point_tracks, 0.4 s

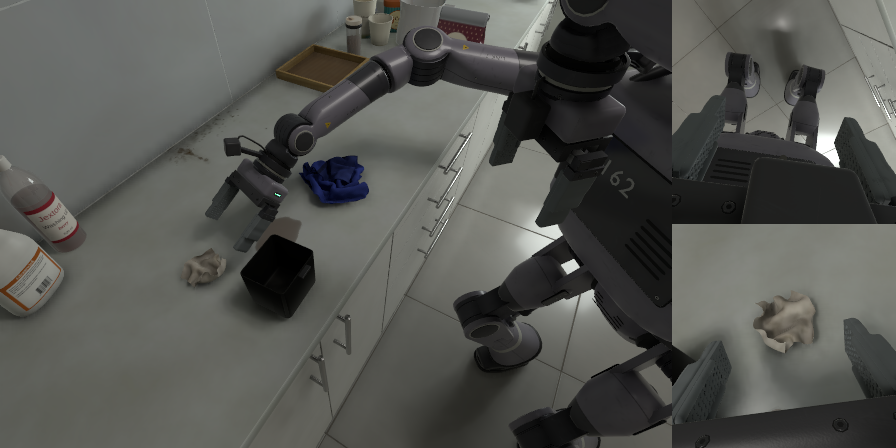R -197 7 700, -60 79 11, -65 -56 52, 94. L 220 -47 443, 4 65 76, -23 -73 64, 94. Camera 599, -4 -65 -76
0: (265.4, 174.1, 0.687)
1: (243.6, 245.6, 0.670)
2: (212.3, 210.1, 0.729)
10: (568.7, 86.0, 0.353)
11: (500.0, 151.8, 0.480)
12: (554.3, 217.5, 0.407)

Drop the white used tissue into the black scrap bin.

0: (250.8, 203.6, 0.700)
1: (226.8, 273.8, 0.682)
2: (197.9, 235.9, 0.741)
10: (568.7, 86.2, 0.353)
11: (500.1, 151.9, 0.480)
12: (554.3, 217.6, 0.407)
